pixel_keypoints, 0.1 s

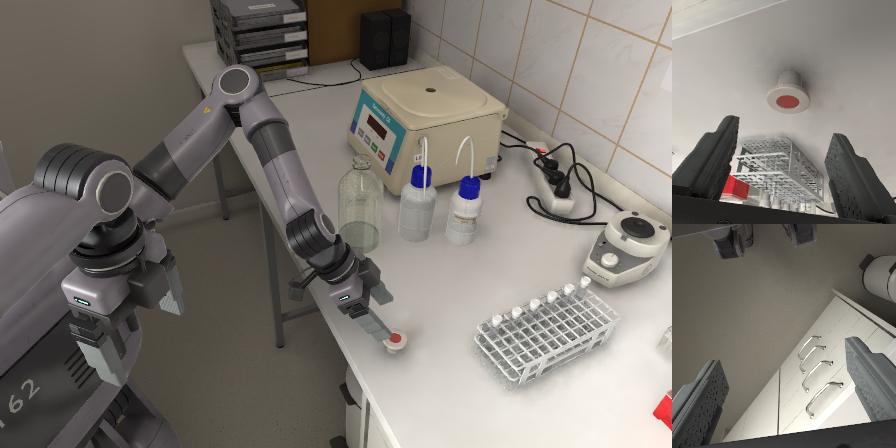R -216 126 577, 0 77 64, 37 -59 72, 94. L 80 157 887, 57 67 47, 11 -63 77, 70. Camera 778, 0 -77 -64

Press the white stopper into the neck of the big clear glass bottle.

R279549500 L507581516546617514544677516
